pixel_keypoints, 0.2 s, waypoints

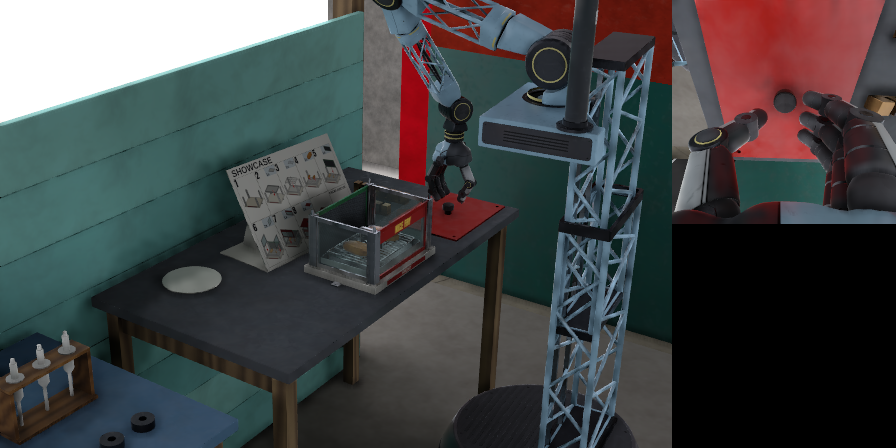R 358 -94 3207, 0 91 40, -82 -24 53, 43, tips 0 -35 176, 30 32 178, 0 32 178, -30 32 178. Base. Camera 1275, 0 -92 -40

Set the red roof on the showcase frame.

R615411503620468504606462503t500502500i500498500m500498500r500498500 B500500500
